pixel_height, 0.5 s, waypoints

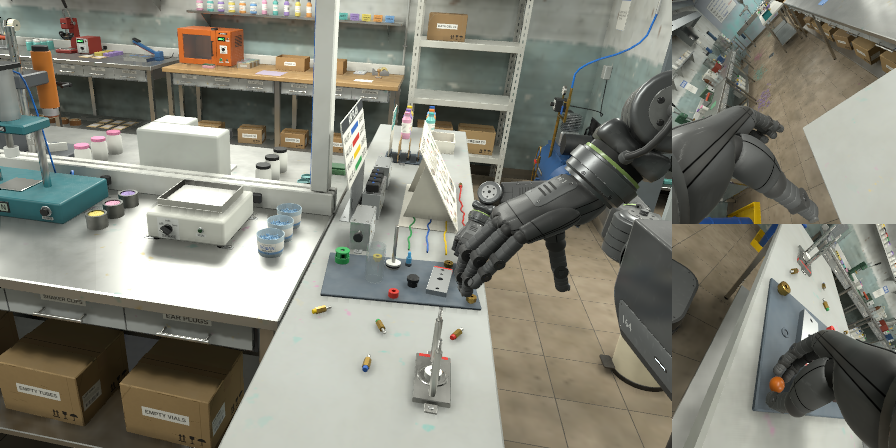R 395 695 1316, -13 99 8, -52 0 -85, 20, tips 13 23 105, 20 55 105, 5 55 106, -8 34 55, -18 33 50. L 191 263 467, 0 100 0, 100 0 -3, 81, tips 13 10 103, 18 -89 104, 3 -90 105, -11 -90 102, -24 -88 86. Base. Camera 719, 2 41 91, 100 -5 0

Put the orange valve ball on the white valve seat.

R464262024500500500490t500505500i499496499m500495500r500500500l500500500 L512279455 B500500500
